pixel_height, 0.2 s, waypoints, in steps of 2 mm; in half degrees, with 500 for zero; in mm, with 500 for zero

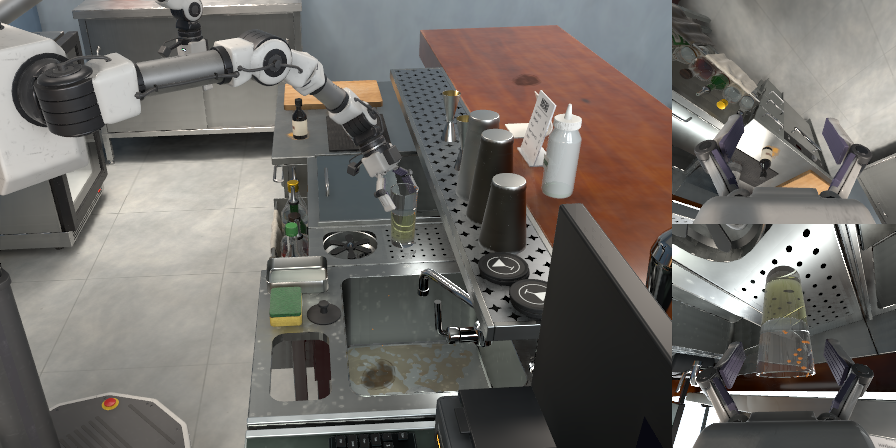R 140 752 1414, 47 82 -33, 57 0 82, 96. L -413 615 1884, 0 100 0, -74 0 68, 96. Camera 1666, -1 50 87, 100 2 0

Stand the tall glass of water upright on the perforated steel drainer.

R401199459 L196085526500500500500
